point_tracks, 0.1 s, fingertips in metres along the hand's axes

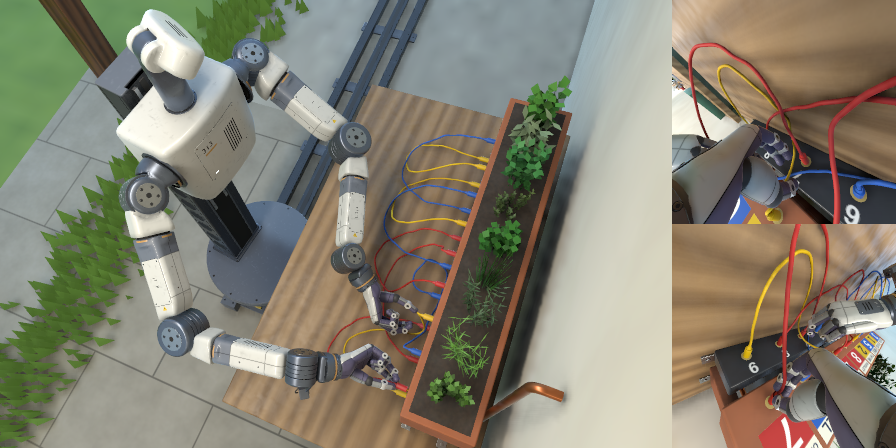R 130 368 1241, 88 46 -14, 38 -48 79, 3, tips 15 37 125, 24 55 126, 6 54 126, -10 40 66, -21 39 59. L 190 239 1368, 96 28 -7, 27 -94 -19, 26, tips 15 -26 125, 24 -67 125, 6 -68 125, -10 -40 66, -21 -39 59. Base. Camera 1422, -10 -42 -90
0: (345.3, 355.4, 1.258)
1: (389.0, 384.2, 1.232)
2: (391.9, 377.3, 1.250)
3 thumb: (0.015, 0.037, 0.125)
4 index: (0.024, 0.055, 0.126)
5 middle: (0.006, 0.054, 0.126)
6 ring: (-0.010, 0.040, 0.066)
7 little: (-0.021, 0.039, 0.059)
10: (364.2, 302.4, 1.375)
11: (411.6, 307.9, 1.363)
12: (406.4, 324.2, 1.372)
13 thumb: (0.015, -0.026, 0.125)
14 index: (0.024, -0.067, 0.125)
15 middle: (0.006, -0.068, 0.125)
16 ring: (-0.010, -0.040, 0.066)
17 little: (-0.021, -0.039, 0.059)
base: (0.000, 0.000, 0.000)

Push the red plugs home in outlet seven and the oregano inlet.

0: (346.2, 356.0, 1.258)
1: (390.1, 384.6, 1.232)
2: (392.8, 378.3, 1.249)
3 thumb: (0.015, 0.037, 0.124)
4 index: (0.024, 0.051, 0.125)
5 middle: (0.006, 0.054, 0.125)
6 ring: (-0.010, 0.041, 0.066)
7 little: (-0.021, 0.039, 0.058)
10: (364.3, 302.5, 1.376)
11: (411.8, 308.0, 1.363)
12: (406.5, 324.3, 1.372)
13 thumb: (0.015, -0.027, 0.125)
15 middle: (0.006, -0.067, 0.125)
17 little: (-0.022, -0.039, 0.059)
